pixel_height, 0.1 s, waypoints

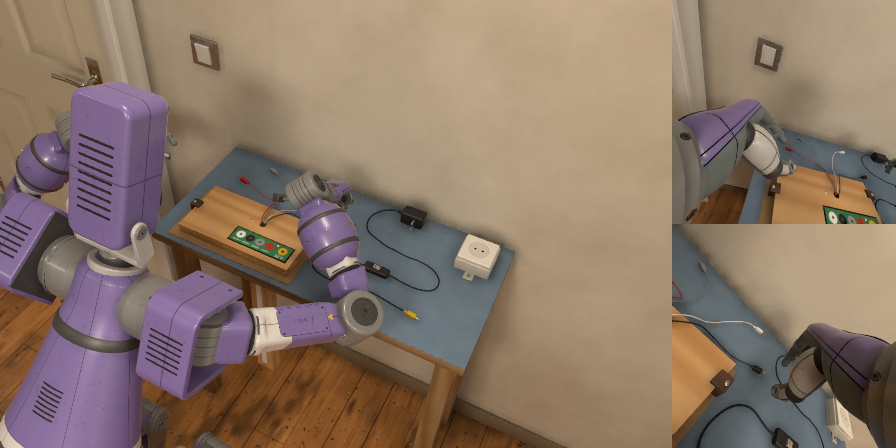R 42 1097 1090, 26 97 2, 36 -12 93, 20, tips 15 23 125, 15 71 125, 6 44 74, -10 40 66. L -369 976 1187, 77 63 -8, -10 0 -99, 19, tips 15 -23 124, 15 -70 126, 6 -44 74, -10 -41 66. Base. Camera 1202, 2 72 70, 100 -3 0

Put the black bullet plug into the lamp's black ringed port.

R338216083487491476499t500500499i499500500m500500500r500500500 L192165179500513502499t500500501i500500500m500500500r500500501 B500500500
